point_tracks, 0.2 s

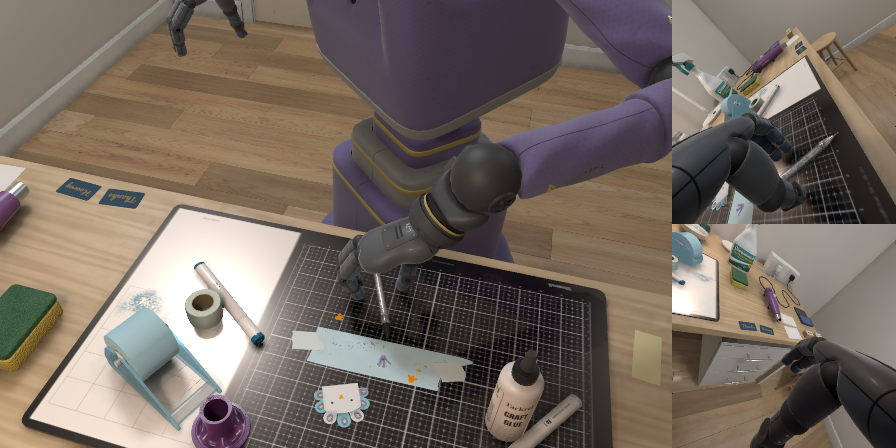R -198 -294 939, 0 72 69, -88 33 -34, 83, tips 17 -11 104, 26 92 107, 7 92 107. L 55 73 738, 0 72 70, 100 -6 6, 40, tips 17 -12 106, 26 -68 106, 7 -68 106. Camera 1338, 0 -72 -69
0: (197.1, -41.5, 0.856)
1: (240.0, 29.6, 0.956)
2: (178.0, 44.0, 0.922)
3: (0.017, -0.011, 0.104)
4: (0.026, 0.092, 0.107)
5: (0.007, 0.092, 0.107)
10: (384.4, 211.2, 0.654)
11: (403.0, 280.2, 0.739)
12: (354.9, 283.5, 0.736)
13: (0.017, -0.012, 0.106)
14: (0.026, -0.068, 0.106)
15: (0.007, -0.068, 0.106)

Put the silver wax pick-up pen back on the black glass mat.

10: (384.9, 206.9, 0.650)
11: (403.6, 276.8, 0.736)
12: (355.2, 280.1, 0.732)
13: (0.017, -0.012, 0.105)
